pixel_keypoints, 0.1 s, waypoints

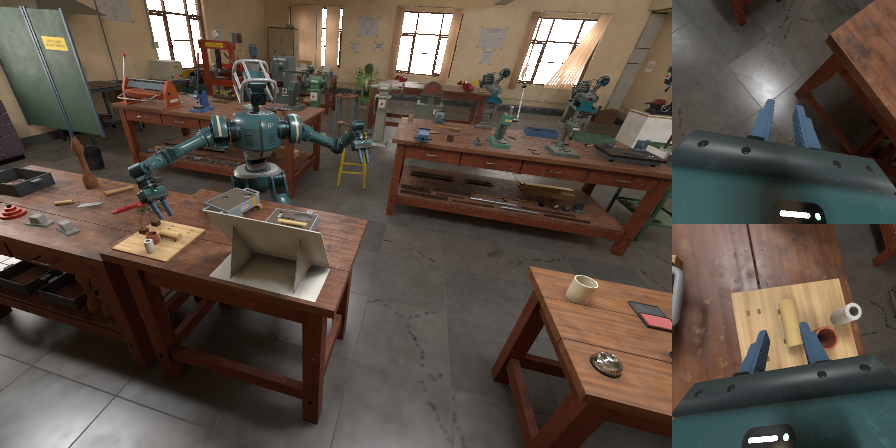R -731 -39 1304, 45 88 14, -25 27 -93, 43. L 165 -361 1758, 20 98 -1, -91 18 -38, 27. Base. Camera 788, 6 -85 -52

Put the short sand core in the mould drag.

R318452495338486495327492494 L523375500524406500531405500 B500500500
